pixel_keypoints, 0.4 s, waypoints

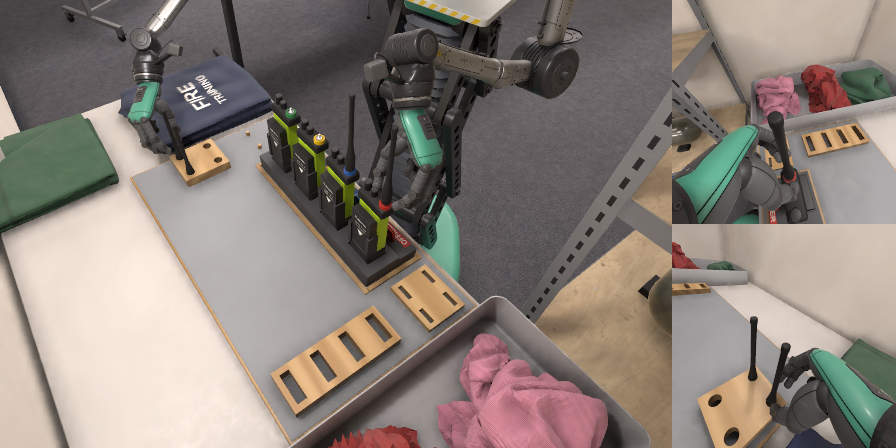R -383 -188 1052, 37 73 57, -43 68 -59, 29, tips 15 25 124, 24 69 126, 6 69 125, -10 40 66, -22 39 59. L 89 -53 747, -43 70 57, -67 -67 31, 35, tips 15 -22 124, 24 -71 125, 6 -72 125, -10 -40 66, -21 -39 60. Base. Camera 786, 0 -62 -79

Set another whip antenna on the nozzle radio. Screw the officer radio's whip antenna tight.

R307316504346375504332393504t500500500i500500500m500500500r500500500l500500500 L593363500540433501566468499t500501500i500500500m501500500r500500500l500500500 B500500500
